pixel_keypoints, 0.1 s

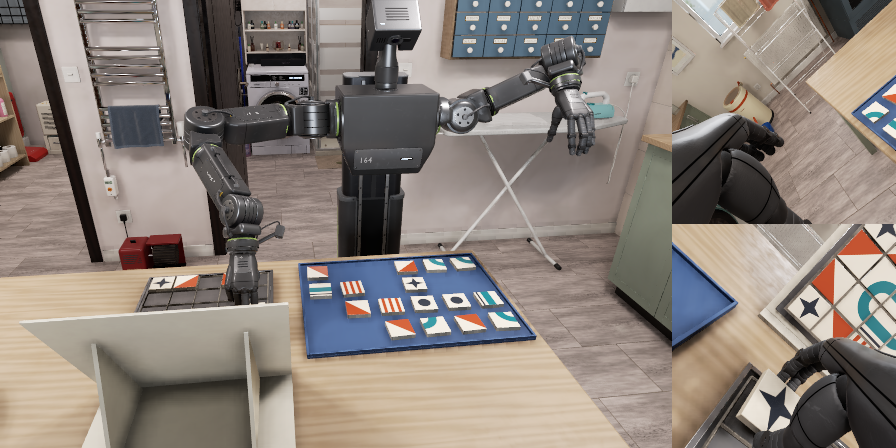R -170 175 944, 0 90 44, 12 44 -89, 45, tips 13 10 104, 20 68 105, 5 68 105, -9 35 47, -18 35 43. L 503 -178 1030, 0 90 44, -13 -43 89, 81, tips 13 10 103, 18 -89 104, 3 -90 105, -11 -90 102, -24 -88 86. Base. Camera 1475, 0 -90 -44

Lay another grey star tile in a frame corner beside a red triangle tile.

R412554504417619497416642511t500512499i500494500m500493499r500500500l500499500 L735297500711371500736389500 B500500500
